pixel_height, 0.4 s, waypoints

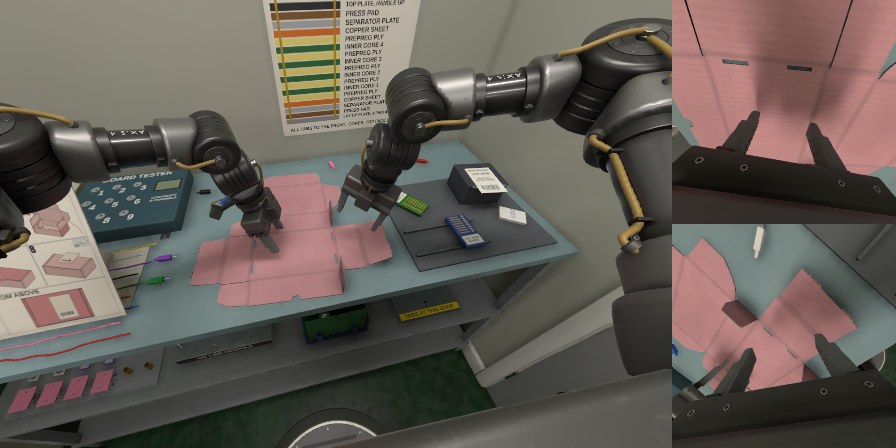R 53 431 427, -21 96 16, 86 26 -43, 82. L -152 498 420, 22 97 4, 0 -4 100, 66. Base. Head -10 47. Camera 539, 0 73 68, 100 0 0

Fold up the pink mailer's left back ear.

R327218105475557506508 L254228048515555519434
